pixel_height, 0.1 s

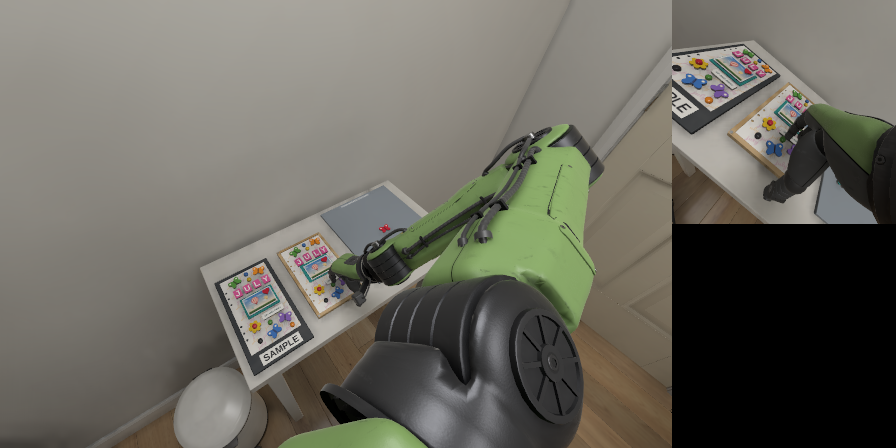R 24 646 355, 3 100 -7, -68 7 73, 52, tips 15 1 125, 15 92 126, 7 43 74, -10 40 66. Base. Head -51 48. Camera 678, 0 75 67, 100 0 0

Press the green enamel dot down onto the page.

R344290028498500502499t501500500i500500500m500501499r500500500 B500500500 E501500
